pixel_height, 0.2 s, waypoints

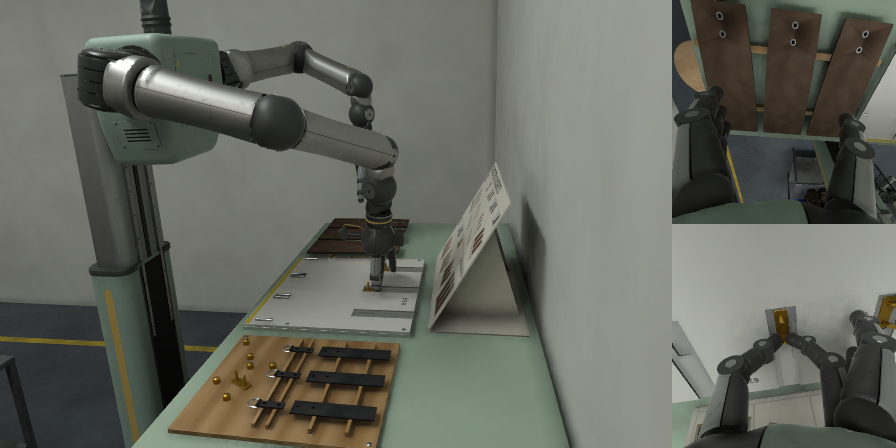R 68 482 1159, -5 99 10, 25 -9 96, 2, tips 0 -11 145, 23 79 144, 0 9 147, -23 85 143. L 65 360 1587, -1 100 0, -21 -1 -98, 126, tips 0 76 145, 23 -74 147, 0 -74 147, -23 -74 147. Base. Camera 505, -2 28 96, 100 6 0

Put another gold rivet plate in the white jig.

R377282022500500500502t500499500i500501500m500501500r500501500 L364191145500500500500
